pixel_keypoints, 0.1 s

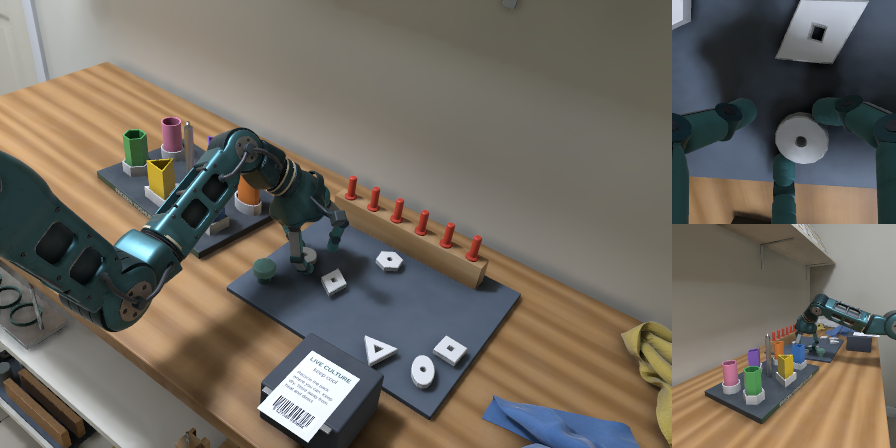R -39 46 1053, 17 74 65, -95 30 -9, 49, tips 0 -32 152, 29 17 152, -29 17 152. Base. Camera 711, 10 -79 -61

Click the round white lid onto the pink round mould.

R461459500489533499463545501t500509497i489493496m511493496 B500500500
